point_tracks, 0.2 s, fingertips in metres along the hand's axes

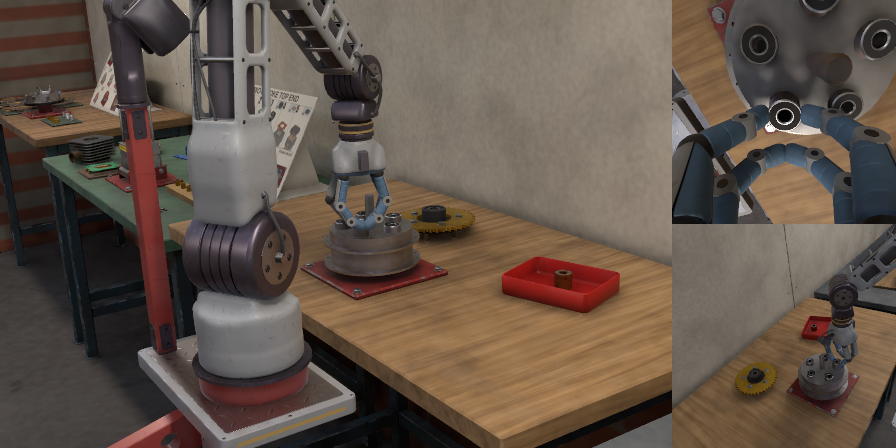R 44 -3 1523, 6 96 28, 98 -12 18, 22, tips 19 -18 145, 18 20 145, -18 6 141, -18 -4 140. Camera 1398, -6 -96 -29
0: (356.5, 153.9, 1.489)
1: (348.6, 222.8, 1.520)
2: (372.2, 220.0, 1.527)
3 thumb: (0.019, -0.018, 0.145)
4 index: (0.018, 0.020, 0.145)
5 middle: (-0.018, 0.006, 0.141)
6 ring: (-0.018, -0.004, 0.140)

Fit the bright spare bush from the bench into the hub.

0: (352.9, 156.5, 1.490)
1: (348.8, 224.0, 1.526)
2: (364.6, 223.7, 1.522)
3 thumb: (0.018, 0.011, 0.130)
4 index: (0.018, -0.021, 0.122)
5 middle: (-0.018, -0.019, 0.125)
6 ring: (-0.018, 0.021, 0.125)
